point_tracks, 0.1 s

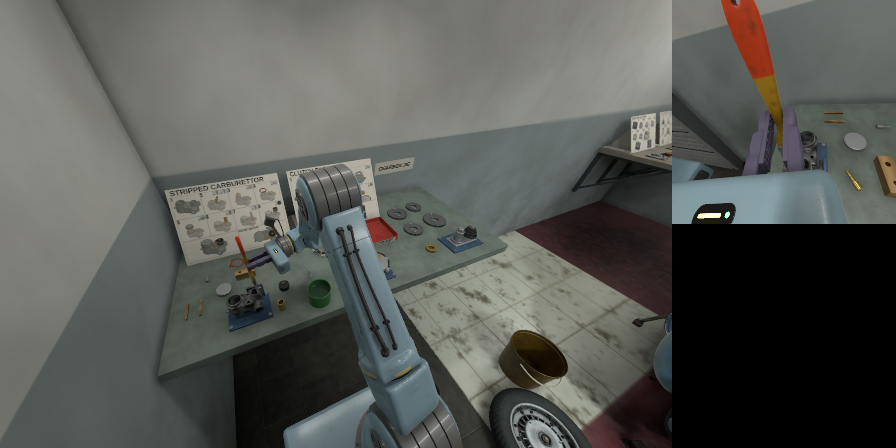R -236 104 612, -81 37 -45, -59 -50 64, 11. Camera 1467, 0 -80 -60
0: (288.3, 243.1, 0.666)
1: (250.5, 264.8, 0.602)
2: (246.6, 257.8, 0.622)

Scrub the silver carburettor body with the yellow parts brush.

0: (281.9, 251.4, 0.654)
1: (239.0, 266.9, 0.606)
2: (238.2, 261.9, 0.621)
